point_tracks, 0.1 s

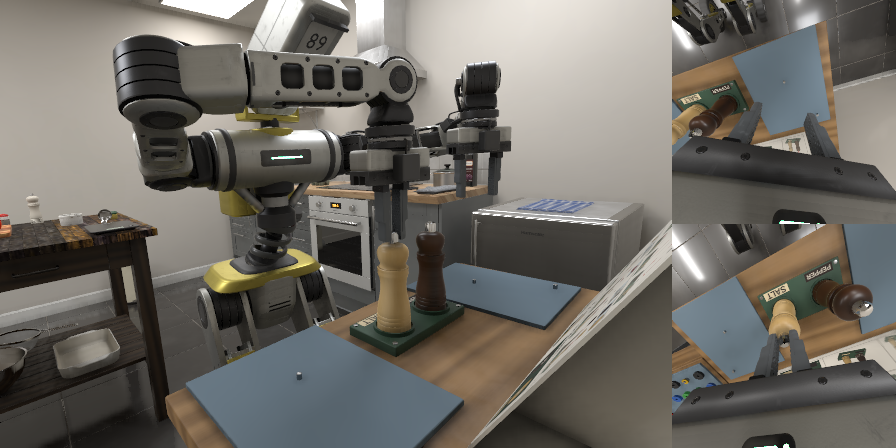R 83 12 526, 5 98 19, 86 -14 49, 16. L 281 -67 705, 5 98 19, 98 -8 19, 60. Base. Camera 284, -5 -98 -19
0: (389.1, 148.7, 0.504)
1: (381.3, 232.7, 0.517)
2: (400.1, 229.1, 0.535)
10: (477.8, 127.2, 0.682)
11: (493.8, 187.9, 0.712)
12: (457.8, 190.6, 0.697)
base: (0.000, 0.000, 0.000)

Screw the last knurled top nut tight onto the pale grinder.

0: (389.2, 149.5, 0.504)
1: (381.3, 232.1, 0.526)
2: (400.4, 230.9, 0.527)
10: (477.8, 127.3, 0.682)
11: (493.8, 188.0, 0.712)
12: (457.8, 190.7, 0.697)
